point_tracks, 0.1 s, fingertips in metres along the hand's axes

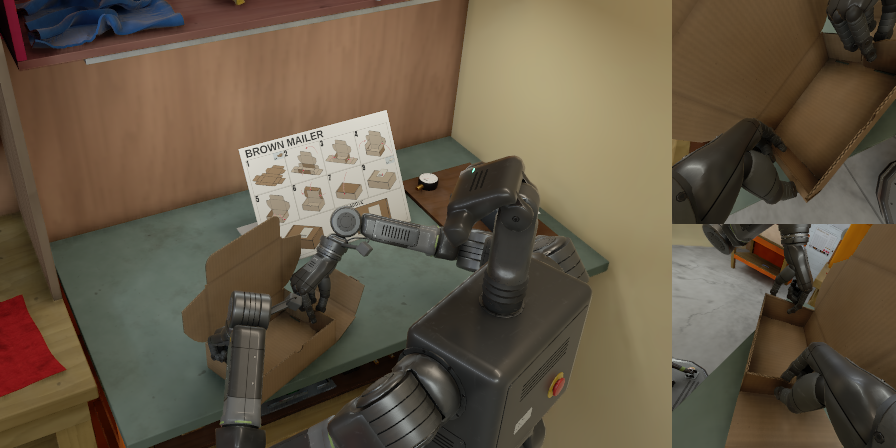R -47 205 1746, 6 92 38, -85 25 -47, 0, tips 15 40 124, 17 51 126, 6 45 63, -10 43 56, -22 42 50. L -189 292 1592, 5 90 43, 54 34 -77, 30, tips 13 -14 125, 15 -75 126, 6 -43 73, -10 -40 66, -22 -39 60. Base. Camera 2097, 3 -80 -59
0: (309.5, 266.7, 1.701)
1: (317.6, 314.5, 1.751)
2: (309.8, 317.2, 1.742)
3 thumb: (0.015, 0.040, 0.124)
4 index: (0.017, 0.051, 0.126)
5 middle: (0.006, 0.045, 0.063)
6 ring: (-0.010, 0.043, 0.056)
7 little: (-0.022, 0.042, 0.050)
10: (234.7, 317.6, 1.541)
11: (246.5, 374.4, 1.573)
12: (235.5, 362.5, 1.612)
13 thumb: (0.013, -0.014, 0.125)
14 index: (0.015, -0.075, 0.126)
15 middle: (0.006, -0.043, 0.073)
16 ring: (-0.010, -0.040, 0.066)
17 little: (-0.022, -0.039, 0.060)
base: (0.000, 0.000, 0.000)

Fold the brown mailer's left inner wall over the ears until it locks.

0: (310.2, 269.6, 1.705)
1: (318.8, 317.1, 1.755)
2: (310.9, 320.0, 1.745)
3 thumb: (0.024, 0.063, 0.113)
4 index: (0.021, 0.031, 0.116)
7 little: (-0.021, 0.041, 0.051)
10: (232.3, 320.6, 1.559)
11: (246.3, 377.0, 1.585)
12: (238.6, 370.6, 1.613)
13 thumb: (0.033, -0.026, 0.123)
14 index: (0.011, -0.078, 0.125)
15 middle: (0.006, -0.043, 0.075)
17 little: (-0.021, -0.039, 0.060)
